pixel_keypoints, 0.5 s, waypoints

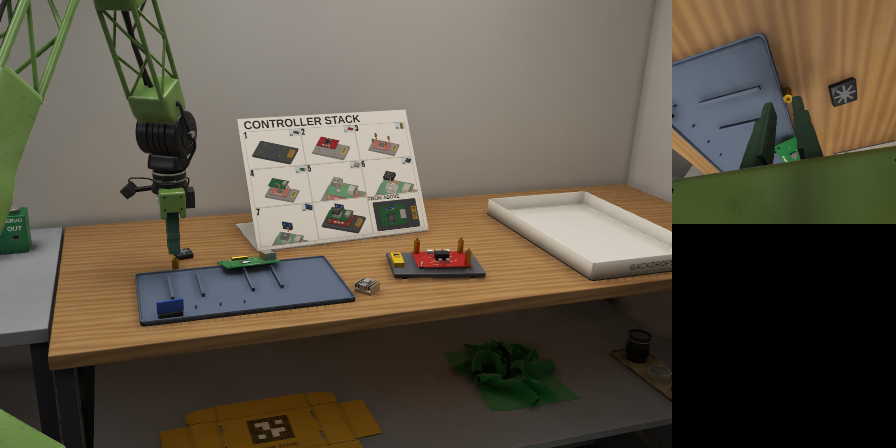R -323 55 1431, -2 94 34, -29 -33 90, 22. Base. Camera 1402, 2 -94 -33

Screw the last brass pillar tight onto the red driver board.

R336466508340557505339545509
